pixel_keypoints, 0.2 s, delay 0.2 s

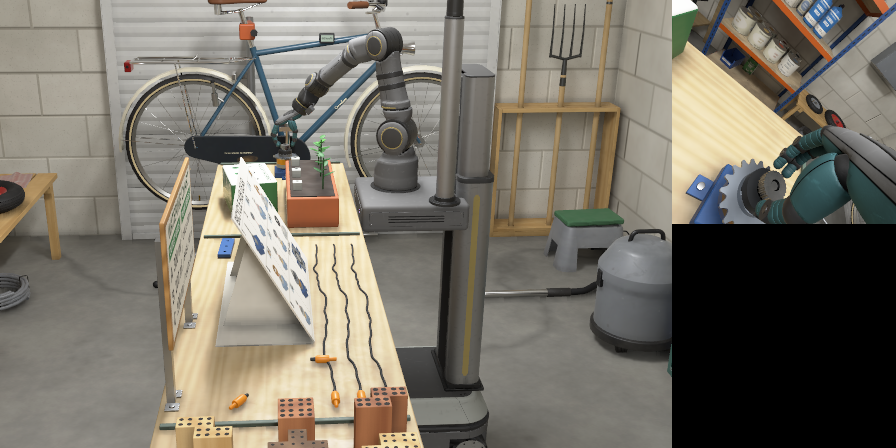R -164 -262 2625, 1 94 34, -99 -5 16, 34, tips 13 16 105, 20 63 106, 6 63 105. Base. Camera 766, 0 -94 -34

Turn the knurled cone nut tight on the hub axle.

R448323500453376507443380493t500500500i500501500m500501500 B500500500
